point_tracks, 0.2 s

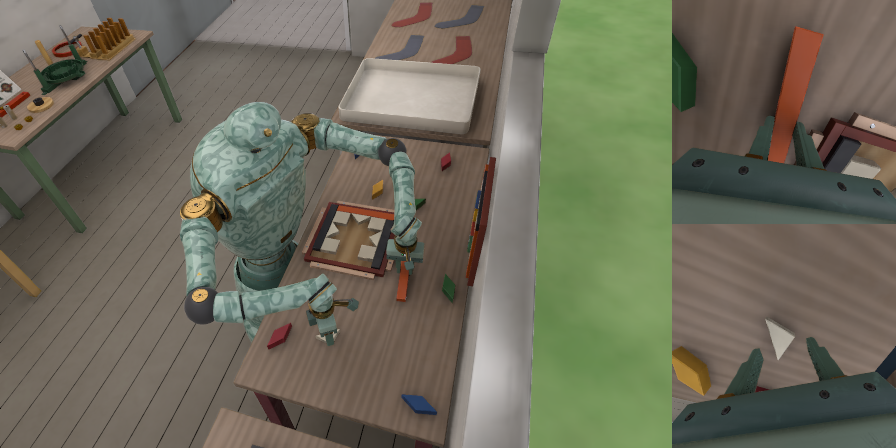R -26 311 1326, 9 67 74, 26 70 -66, 61. L 223 148 1481, 9 67 73, -97 -9 20, 28. Base. Camera 1242, -9 -67 -74
0: (321.6, 308.3, 1.237)
1: (322.7, 318.4, 1.353)
2: (329.6, 342.4, 1.299)
10: (404.5, 245.0, 1.392)
11: (396.4, 267.7, 1.485)
12: (411.2, 269.4, 1.476)
base: (0.000, 0.000, 0.000)

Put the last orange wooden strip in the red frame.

0: (321.6, 308.3, 1.237)
1: (322.6, 318.4, 1.353)
2: (329.5, 342.4, 1.299)
10: (402.9, 239.7, 1.377)
11: (396.2, 263.0, 1.469)
12: (408.3, 264.7, 1.460)
